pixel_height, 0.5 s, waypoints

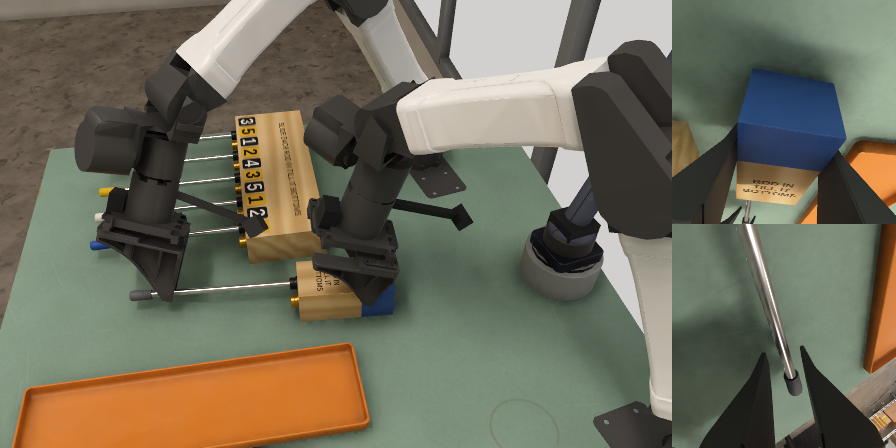R -216 609 533, -27 86 -44, 10 -43 -90, 26. L 37 602 539, -31 95 -6, 10 -3 -99, 60. Camera 638, 0 68 73, 100 0 0

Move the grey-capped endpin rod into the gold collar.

R169288029499500500474 L366280036500500500490
